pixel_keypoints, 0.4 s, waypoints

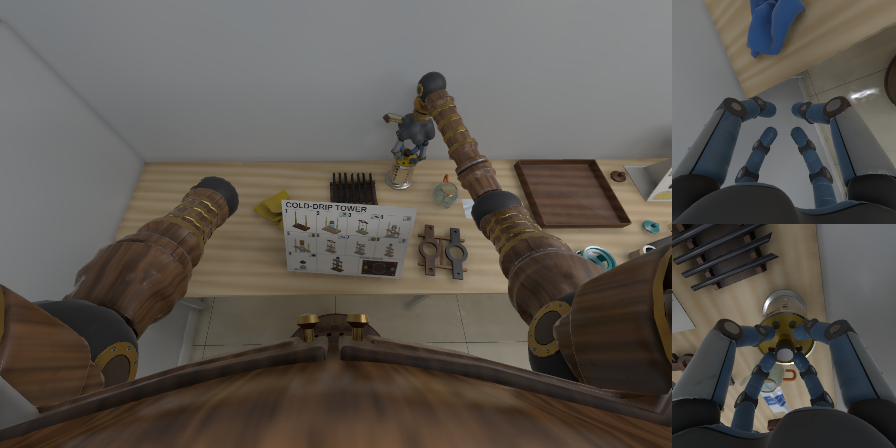R 280 -275 1013, 0 45 90, 87 -43 22, 44, tips 0 -31 179, 32 0 179, 0 32 179, -31 1 179. L -615 249 701, -32 7 94, 92 -22 33, 38, tips 0 29 179, 29 0 179, 0 -29 179, -29 0 179. Base. Camera 951, 0 -45 -89

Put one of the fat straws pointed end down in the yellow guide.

R581344456567385462578378460t500501499i499500500m500500500r500500500 L247657501286630501261641501t500500500i500500500m500500500r500500500 B500500500
